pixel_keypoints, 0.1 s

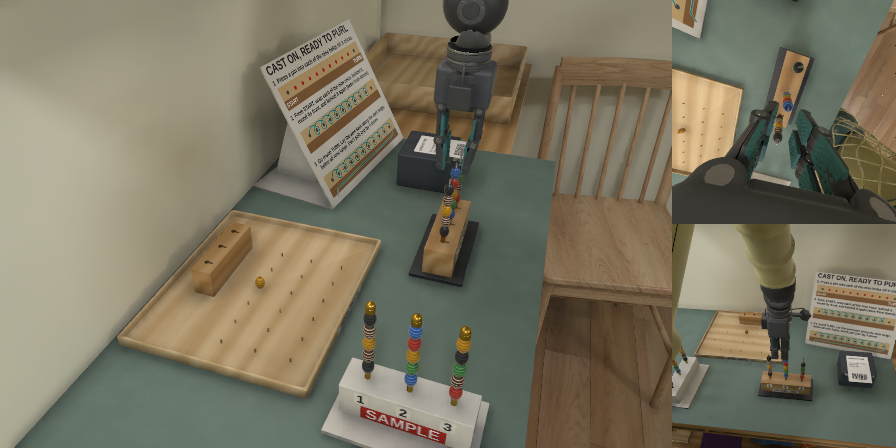R 189 -110 934, 0 82 57, 94 19 -27, 26. Base. Camera 1443, 0 -82 -57

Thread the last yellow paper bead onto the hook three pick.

R616251468593362471623369470 B500500500
